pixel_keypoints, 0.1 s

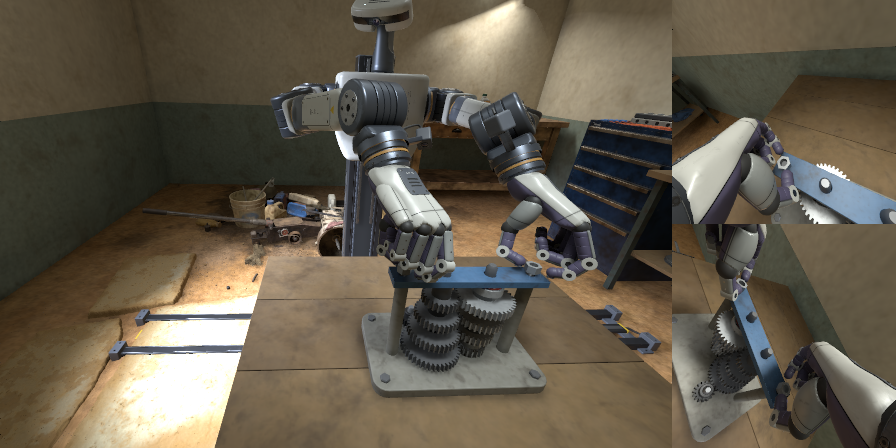R 90 66 394, -16 93 33, 60 36 -72, 13, tips 17 27 106, 17 67 108, 7 43 73, -10 40 63, -21 39 59. L 267 68 407, -26 95 15, -77 -30 56, 13, tips 17 -27 107, 17 -67 108, 7 -43 74, -10 -40 65, -21 -39 58. Base. Camera 386, 3 -90 -43

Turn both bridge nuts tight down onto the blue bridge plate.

R590441545553568490579584501t500500500i500500500m500500500r500500501l500500500 L712444526682571486705578511t500500500i500500500m500500501r500500500l501500501 B500500500
